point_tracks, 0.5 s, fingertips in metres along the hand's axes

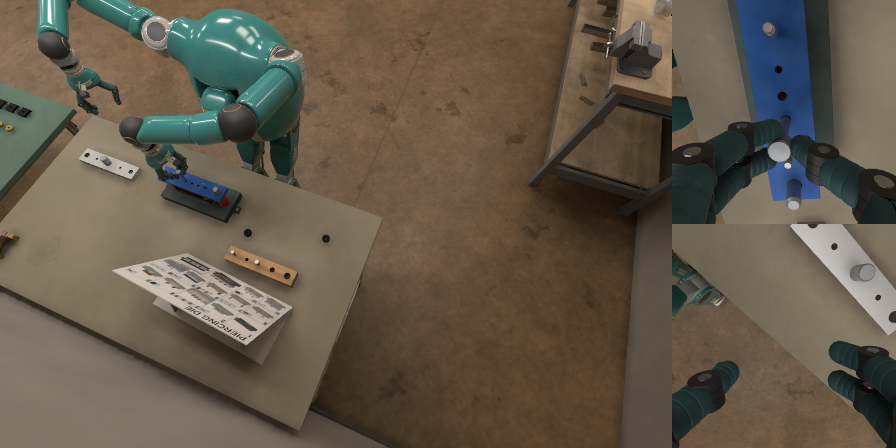R -799 -413 1201, 2 40 92, -91 38 -15, 63, tips 0 -41 145, 12 39 146, -12 39 147. L -523 -170 1144, 6 34 94, -53 81 -26, 6, tips 0 12 145, 12 -10 147, -12 -12 146. Base. Camera 1983, -2 -40 -92
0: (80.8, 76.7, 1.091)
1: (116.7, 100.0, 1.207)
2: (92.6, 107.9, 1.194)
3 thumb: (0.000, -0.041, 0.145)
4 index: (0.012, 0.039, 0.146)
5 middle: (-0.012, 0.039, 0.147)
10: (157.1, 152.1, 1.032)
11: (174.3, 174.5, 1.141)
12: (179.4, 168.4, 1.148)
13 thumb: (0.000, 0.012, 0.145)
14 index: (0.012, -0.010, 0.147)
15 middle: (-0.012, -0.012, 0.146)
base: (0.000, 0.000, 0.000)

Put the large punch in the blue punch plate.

0: (80.8, 76.7, 1.091)
1: (116.8, 100.0, 1.207)
2: (92.5, 108.0, 1.195)
3 thumb: (0.000, -0.040, 0.145)
4 index: (0.012, 0.040, 0.146)
5 middle: (-0.012, 0.040, 0.147)
10: (158.5, 154.2, 1.043)
11: (176.2, 175.5, 1.152)
12: (180.1, 170.9, 1.158)
13 thumb: (0.000, 0.004, 0.142)
14 index: (0.012, -0.005, 0.145)
15 middle: (-0.012, -0.005, 0.144)
